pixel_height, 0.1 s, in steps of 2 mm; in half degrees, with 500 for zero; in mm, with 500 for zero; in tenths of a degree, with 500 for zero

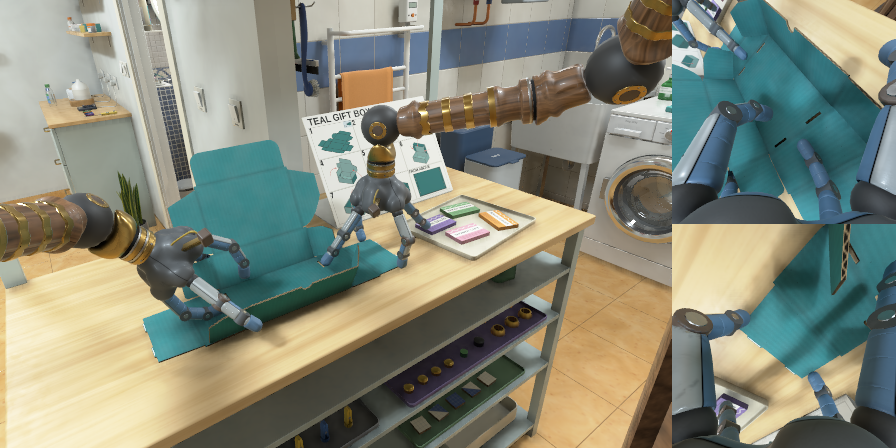R 82 500 881, 0 100 1, -55 -1 84, 126, tips 0 -75 178, 146 0 158, 0 71 179, -143 0 161. L -219 467 687, 59 71 39, 55 0 -84, 195, tips 0 141 158, 35 0 179, 0 -124 172, -44 0 179. Base. Camera 1377, -2 44 90, 100 4 0

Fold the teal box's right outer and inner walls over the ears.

R379248437499500499484t500506501i499500501m500492500r498500498 L232290452500501500500t500500500i500500500m504505503r499500501 B500500500
